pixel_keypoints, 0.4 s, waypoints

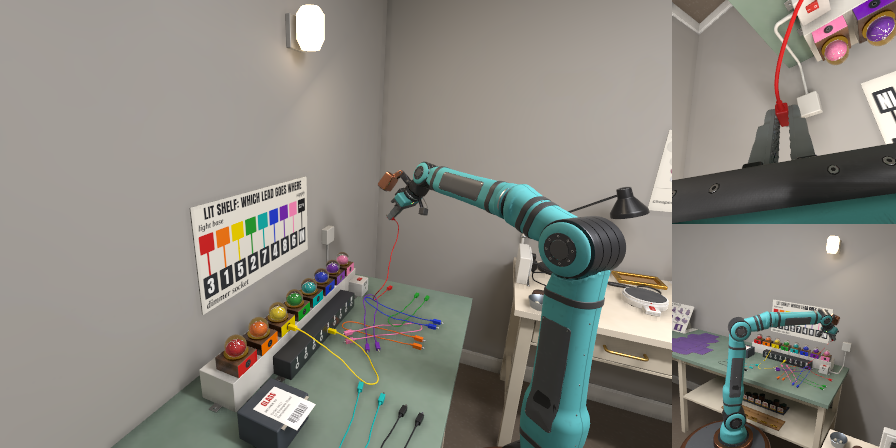R 216 -32 1335, -46 59 66, -72 20 -67, 12. Camera 681, 1 -96 -29

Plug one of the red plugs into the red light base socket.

R581407484554430470552431472
